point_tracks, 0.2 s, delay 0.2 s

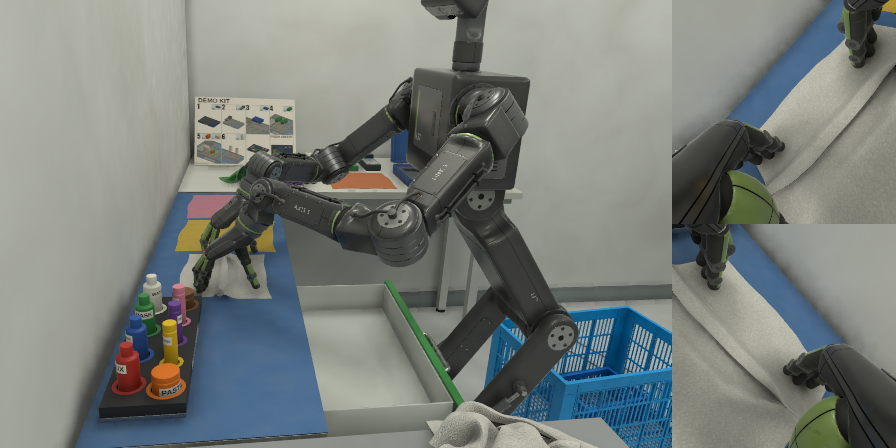R -253 70 1331, 4 94 35, -91 17 -37, 94, tips 15 -9 124, 21 103 125, 5 99 125, -13 104 122, -28 102 104. L -227 126 1167, 3 95 31, 100 -1 -8, 96, tips 15 9 124, 21 -102 125, 4 -102 125, -12 -103 122, -28 -101 104. Base. Camera 1321, 5 -95 -32
0: (225.5, 204.8, 1.290)
1: (253.5, 247.3, 1.352)
2: (207.1, 256.3, 1.310)
3: (0.015, -0.009, 0.124)
4: (0.021, 0.103, 0.125)
5: (0.005, 0.099, 0.125)
6: (-0.013, 0.104, 0.122)
7: (-0.028, 0.102, 0.104)
10: (222.9, 228.9, 1.130)
11: (255.2, 282.4, 1.162)
12: (201.7, 282.4, 1.171)
13: (0.015, 0.009, 0.124)
14: (0.021, -0.102, 0.125)
15: (0.004, -0.102, 0.125)
16: (-0.012, -0.103, 0.122)
17: (-0.028, -0.101, 0.104)
base: (0.000, 0.000, 0.000)

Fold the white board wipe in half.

0: (220.8, 205.4, 1.289)
1: (249.5, 247.8, 1.351)
2: (202.5, 257.0, 1.310)
4: (0.021, 0.102, 0.125)
5: (0.004, 0.102, 0.126)
6: (-0.013, 0.103, 0.122)
10: (217.8, 229.1, 1.127)
11: (250.3, 282.7, 1.160)
12: (196.7, 282.7, 1.169)
13: (0.015, 0.010, 0.124)
14: (0.021, -0.102, 0.126)
15: (0.004, -0.103, 0.125)
17: (-0.027, -0.102, 0.104)
